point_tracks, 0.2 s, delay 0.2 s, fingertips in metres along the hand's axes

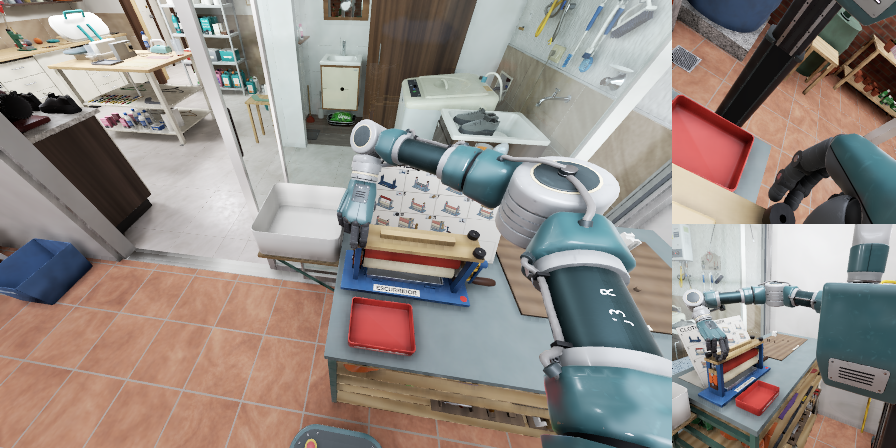R 61 30 572, 0 69 72, -29 69 -66, 29, tips 15 24 125, 24 68 126, 7 68 125, -10 41 58, -22 40 52. Base. Camera 634, 0 -69 -72
0: (364.5, 197.6, 0.485)
1: (362.0, 228.3, 0.588)
2: (357.6, 242.9, 0.555)
3 thumb: (0.015, 0.024, 0.125)
4 index: (0.024, 0.068, 0.126)
5 middle: (0.007, 0.068, 0.125)
6 ring: (-0.010, 0.041, 0.058)
7 little: (-0.022, 0.040, 0.052)
base: (0.000, 0.000, 0.000)

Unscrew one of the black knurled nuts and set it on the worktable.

0: (364.9, 197.0, 0.484)
1: (369.2, 232.0, 0.577)
2: (351.1, 238.1, 0.563)
4 index: (0.024, 0.069, 0.126)
5 middle: (0.007, 0.069, 0.125)
6 ring: (-0.010, 0.040, 0.065)
7 little: (-0.021, 0.039, 0.057)
